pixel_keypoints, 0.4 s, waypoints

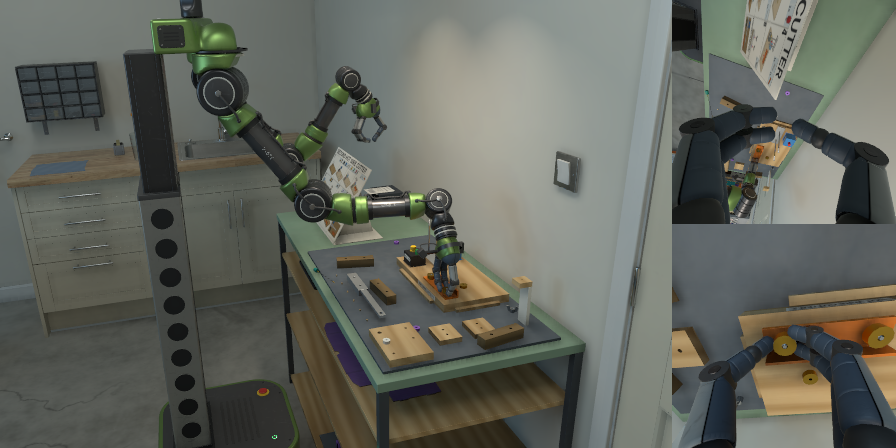R 307 179 1616, 3 94 33, -26 -32 91, 17, tips 0 -19 145, 12 13 146, -12 17 147. L 122 -288 2039, 9 97 24, 86 -20 47, 15, tips 0 16 130, 12 -15 131, -12 -16 130. Base. Camera 778, -3 -94 -34

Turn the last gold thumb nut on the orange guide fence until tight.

R610535500612599498605589503t500499499i500503500m500504500 L531325500539376501528378499t500500500i500499500m500500500 B500500500
